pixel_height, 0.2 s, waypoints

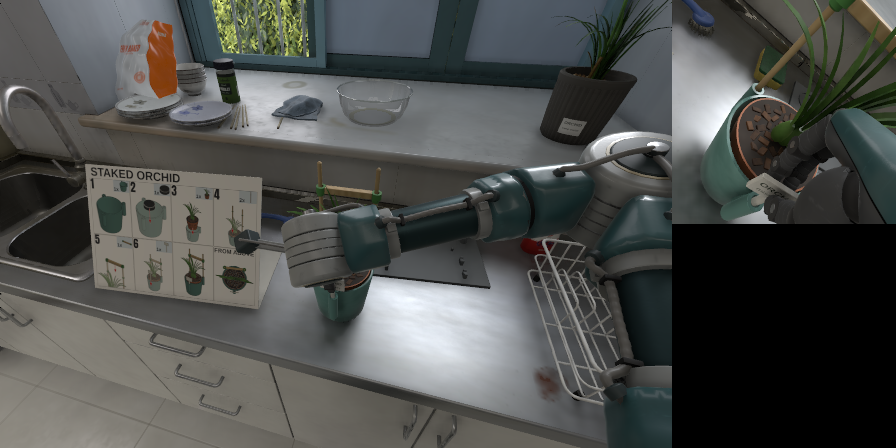R -7 422 339, 3 100 3, 23 -4 97, 4, tips 15 36 124, 24 54 126, 6 54 125, -10 43 56, -22 42 51. Base. Head -5 40. Camera 590, 0 64 77, 100 0 0

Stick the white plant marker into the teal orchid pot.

R332281166499500500505t500497500i500502500m500502500r500500500l500500500 B500501500 E499500
